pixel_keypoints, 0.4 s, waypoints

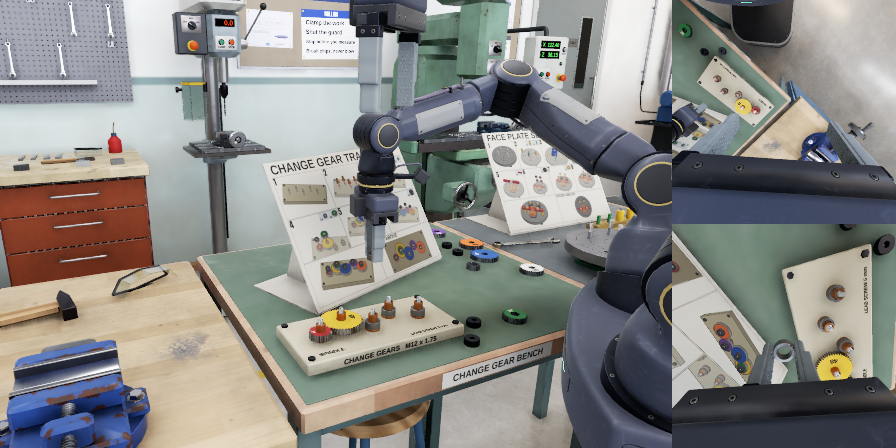R 72 54 974, 0 96 29, 28 28 -92, 25. L 60 -142 585, -1 96 29, -42 26 -87, 110. Base. Camera 449, 1 -96 -29

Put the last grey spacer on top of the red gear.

R496483363492584356499590380 L556143499531316499569308499 B500500500
